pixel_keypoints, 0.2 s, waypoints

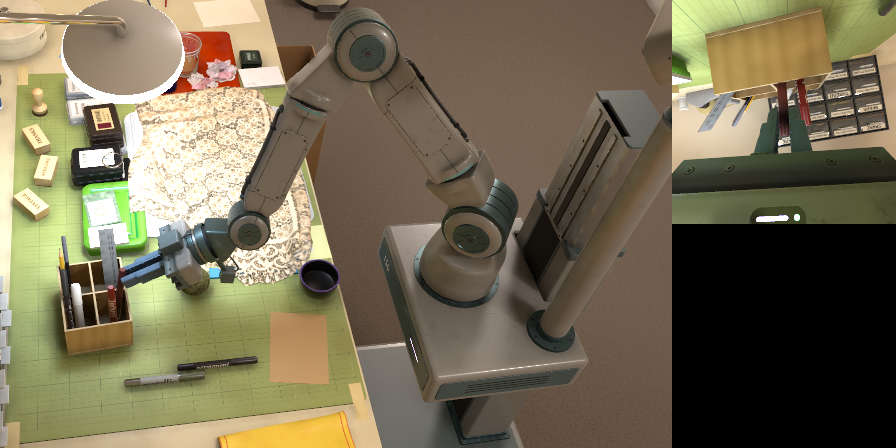R -351 88 1428, -92 39 8, 24 70 -67, 11. Camera 1296, 15 -65 -75

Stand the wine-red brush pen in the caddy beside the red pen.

R358534500294561503297590497
